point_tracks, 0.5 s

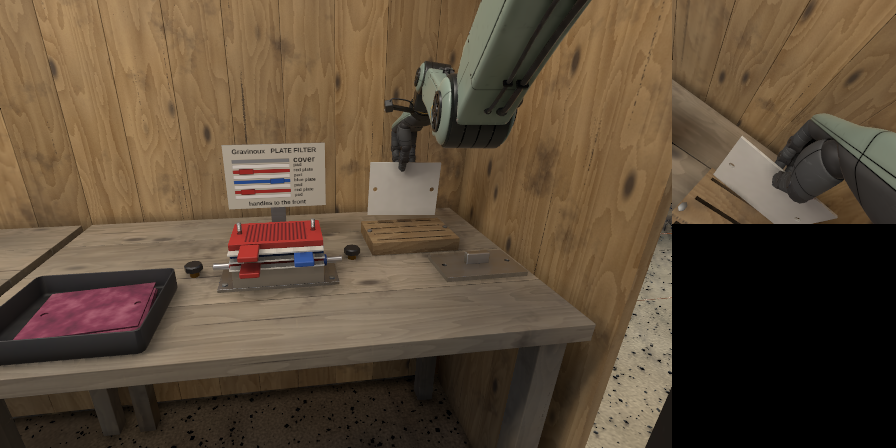R 182 -169 1033, 0 90 44, -13 -44 89, 0, tips 20 45 148, 28 62 149, 6 61 149, -15 61 144. Base. Camera 1261, 0 -93 -37
0: (403.9, 118.8, 0.980)
1: (401.2, 163.7, 1.024)
2: (399.2, 161.6, 1.041)
3: (0.020, 0.045, 0.148)
4: (0.028, 0.062, 0.149)
5: (0.006, 0.061, 0.149)
6: (-0.015, 0.061, 0.144)
base: (0.000, 0.000, 0.000)

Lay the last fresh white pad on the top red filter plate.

0: (391.0, 99.5, 0.902)
1: (398.7, 147.5, 0.949)
2: (394.6, 146.0, 0.966)
3: (0.023, 0.077, 0.134)
4: (0.026, 0.045, 0.141)
5: (0.006, 0.052, 0.145)
6: (-0.015, 0.059, 0.143)
